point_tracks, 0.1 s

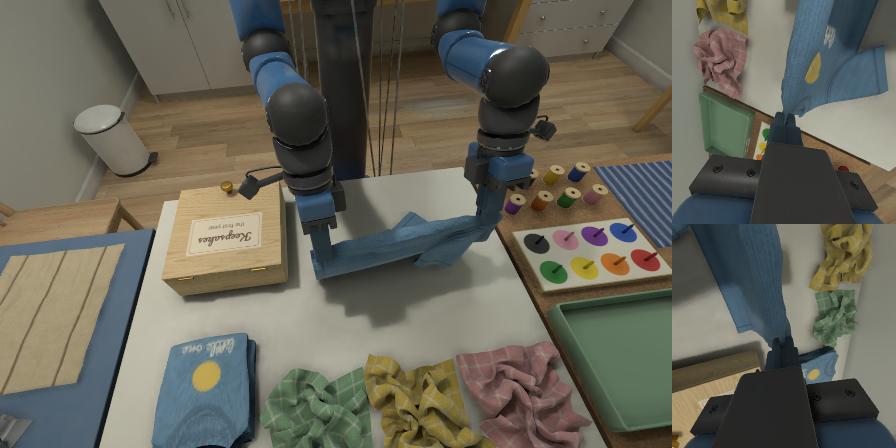R -22 45 515, 12 81 57, 20 54 -82, 4. L 264 -14 542, 12 81 57, -20 -54 82, 4. Base. Camera 609, -4 -58 -81
0: (309.8, 186.4, 0.447)
1: (320.5, 245.8, 0.525)
2: (322.9, 254.7, 0.505)
10: (498.6, 149.9, 0.473)
11: (482.0, 211.5, 0.552)
12: (490.1, 218.6, 0.532)
base: (0.000, 0.000, 0.000)

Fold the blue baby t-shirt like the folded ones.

0: (316.8, 174.0, 0.418)
1: (330.1, 242.7, 0.488)
2: (333.6, 250.1, 0.469)
10: (508.5, 126.9, 0.459)
11: (495.4, 196.7, 0.528)
12: (504.8, 201.8, 0.509)
